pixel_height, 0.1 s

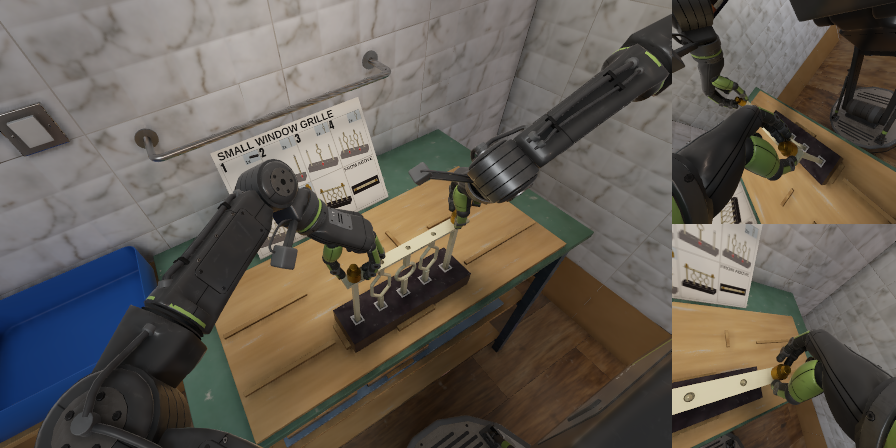R 189 496 447, -1 100 0, 18 0 98, 28, tips 15 25 124, 24 69 125, 6 68 125, -10 40 65, -21 39 59. L -16 493 328, 0 100 -2, -100 -1 -9, 28, tips 15 -25 124, 24 -69 125, 6 -68 125, -10 -41 65, -22 -40 58. Base. Camera 731, -7 74 66, 100 10 0

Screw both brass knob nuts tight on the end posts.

R457214235500451500501t500500500i500500500m500500500r500500500l500500500 L353270237500451500501t500500500i500500500m500500500r500501501l500500501 B500500500
